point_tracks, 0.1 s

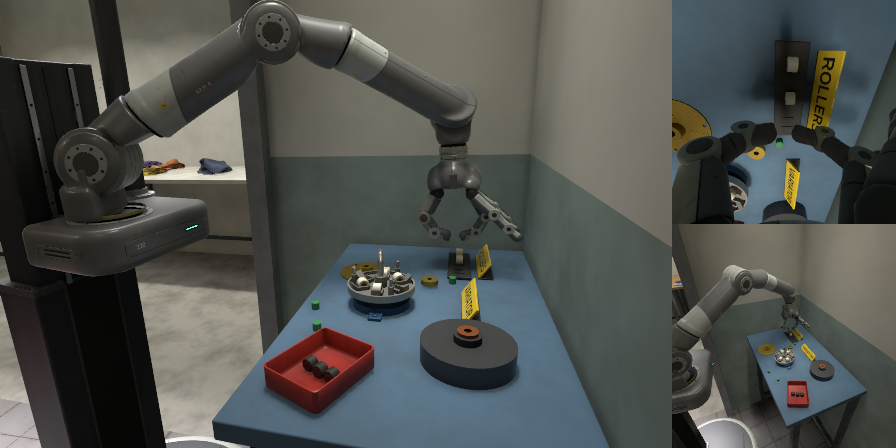R 266 32 939, 8 97 22, 96 -1 -29, 17, tips 0 -21 158, 30 124 157, 0 19 161, -30 125 157. Base. Camera 361, -4 -96 -26
0: (453.0, 184.0, 0.913)
1: (445.6, 237.3, 0.945)
2: (462.6, 237.2, 0.934)
3: (0.000, -0.021, 0.158)
4: (0.030, 0.124, 0.157)
5: (0.000, 0.019, 0.161)
6: (-0.030, 0.125, 0.157)
base: (0.000, 0.000, 0.000)

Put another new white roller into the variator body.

0: (457.6, 188.4, 0.928)
1: (450.6, 240.4, 0.962)
2: (467.3, 240.3, 0.951)
3: (0.000, -0.020, 0.158)
